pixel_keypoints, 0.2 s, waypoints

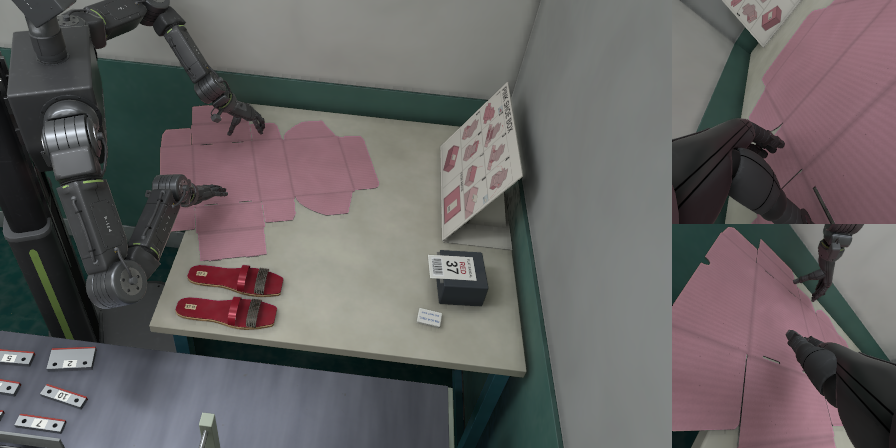R -361 -30 1694, 7 71 70, 35 -68 64, 25, tips 46 87 62, 22 120 82, 3 128 85, -15 122 82, -33 102 74. L -281 -288 1953, -9 58 81, -98 11 -19, 81, tips 13 11 103, 17 -86 105, 3 -90 105, -11 -90 102, -24 -88 86. Base. Camera 2045, 6 -70 -71

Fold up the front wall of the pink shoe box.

R330430511339483516346469512t500500501i500500500m500501500r500500500l500502497 L409322501394368499427365497t500500500i500497499 B500500500
